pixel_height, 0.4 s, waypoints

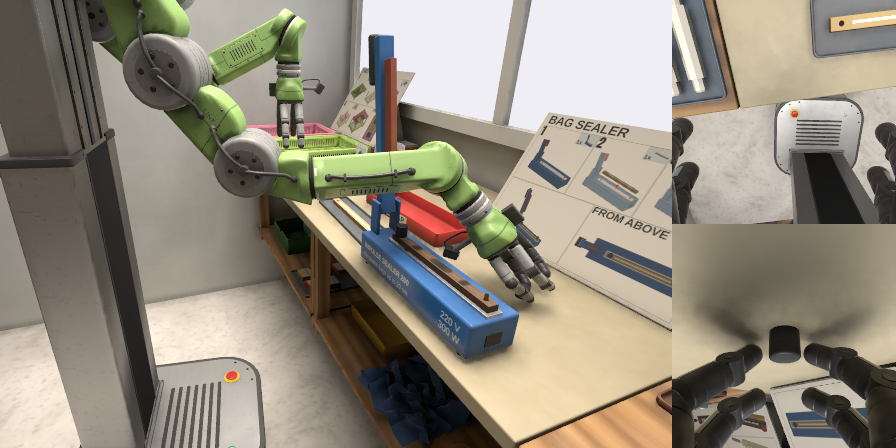R 344 349 595, 68 70 -22, 31 0 95, 29, tips 19 -23 147, 18 22 147, -18 21 146, -18 -22 147. L -115 212 1074, 0 100 0, 22 0 -97, 126, tips 18 74 147, 18 -74 147, -18 -74 147, -18 74 147. Base. Camera 381, 1 39 92, 100 -3 0

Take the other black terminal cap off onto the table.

R526258072500500500509t500496500i500505500m500505500r500495500 L289136169500500500500 B500500500
